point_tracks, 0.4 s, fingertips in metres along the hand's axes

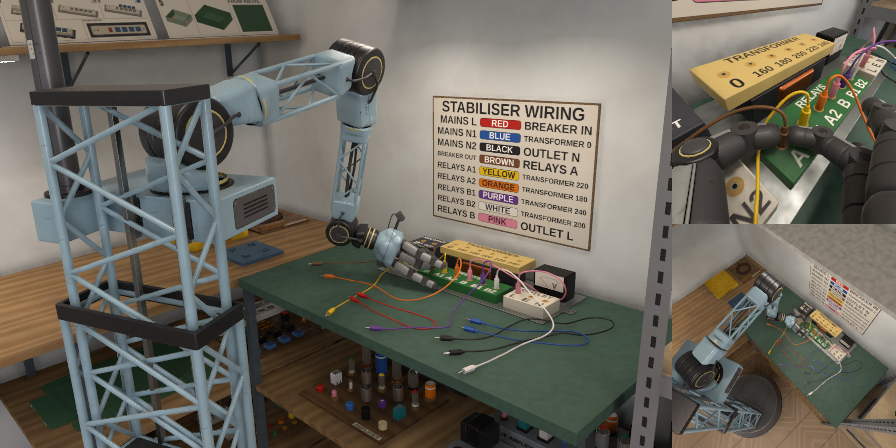R 276 108 1731, 93 35 -4, -14 26 -95, 4, tips 0 -15 157, 30 95 176, 0 12 159, -30 94 176. Camera 1505, -5 -96 -29
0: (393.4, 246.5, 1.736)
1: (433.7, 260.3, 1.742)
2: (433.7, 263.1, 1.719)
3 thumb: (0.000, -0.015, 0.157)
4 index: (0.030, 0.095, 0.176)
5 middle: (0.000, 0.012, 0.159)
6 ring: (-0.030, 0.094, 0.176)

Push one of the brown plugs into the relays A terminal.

0: (393.2, 245.7, 1.734)
1: (433.5, 259.8, 1.739)
2: (433.6, 262.1, 1.720)
3 thumb: (0.000, -0.001, 0.149)
5 middle: (0.000, -0.011, 0.144)
